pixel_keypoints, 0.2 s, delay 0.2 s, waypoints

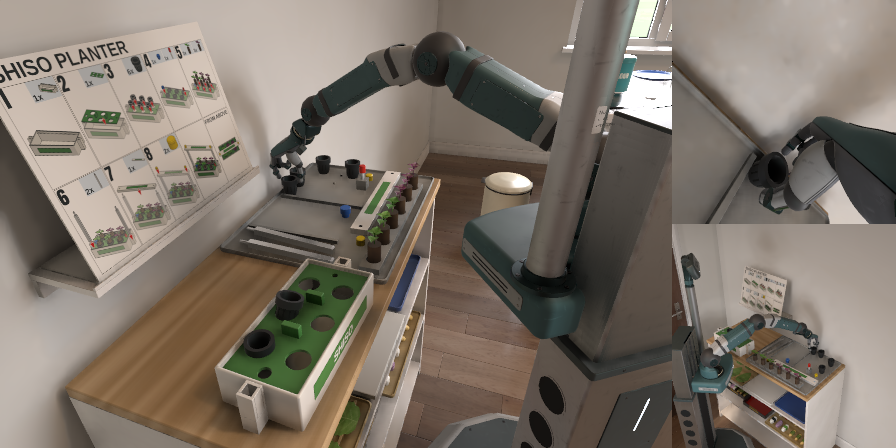R -134 -135 1264, 11 77 63, -90 -20 40, 37, tips 15 11 124, 15 82 125, 6 44 74. Base. Camera 1438, -4 -86 -51

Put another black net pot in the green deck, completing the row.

R444375502460432504445429500t501505500i500493500m500500500 B500500500
